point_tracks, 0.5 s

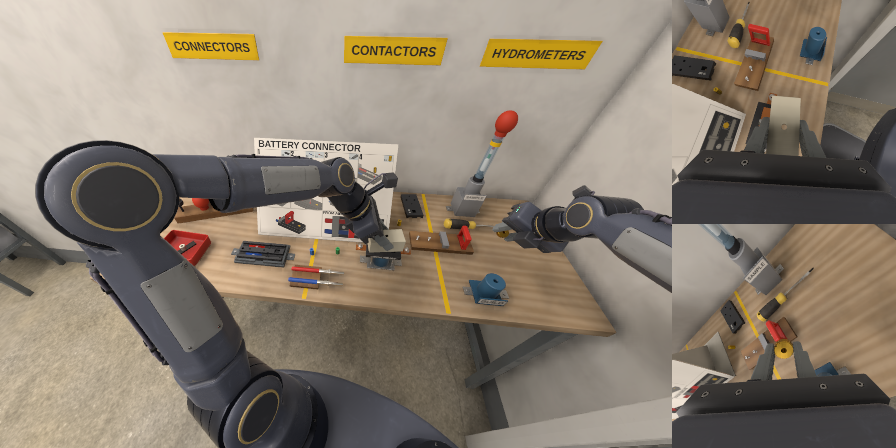R 422 21 614, -2 14 99, 77 64 -8, 26. L 121 34 600, 58 54 61, 5 72 -69, 40. Base. Head 21 46. Camera 609, 0 -69 -72
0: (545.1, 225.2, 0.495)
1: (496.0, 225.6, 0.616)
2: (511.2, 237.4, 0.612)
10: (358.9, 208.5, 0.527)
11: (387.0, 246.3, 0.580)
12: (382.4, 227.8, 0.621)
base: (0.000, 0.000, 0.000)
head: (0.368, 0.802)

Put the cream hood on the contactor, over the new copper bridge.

0: (545.1, 225.1, 0.495)
1: (497.8, 226.9, 0.615)
2: (509.4, 236.0, 0.613)
10: (361.6, 197.6, 0.572)
11: (386.3, 235.7, 0.619)
12: (385.6, 221.3, 0.654)
head: (0.370, 0.802)
